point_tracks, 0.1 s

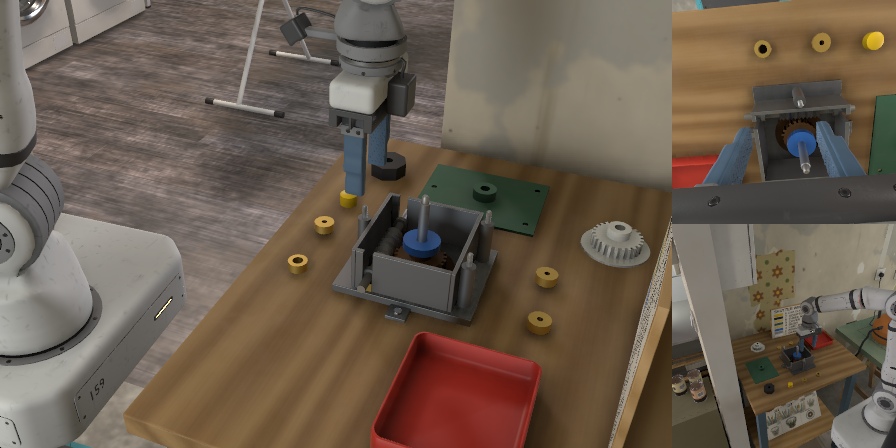R 34 -61 814, -1 82 57, 38 -52 76, 60. Base. Camera 1412, 0 -83 -56
0: (369.8, 64.7, 0.746)
1: (352.7, 184.8, 0.784)
2: (378.0, 151.4, 0.845)
base: (0.000, 0.000, 0.000)

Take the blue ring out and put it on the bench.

0: (419.1, 75.8, 0.749)
1: (400.2, 195.0, 0.786)
2: (422.0, 160.9, 0.847)
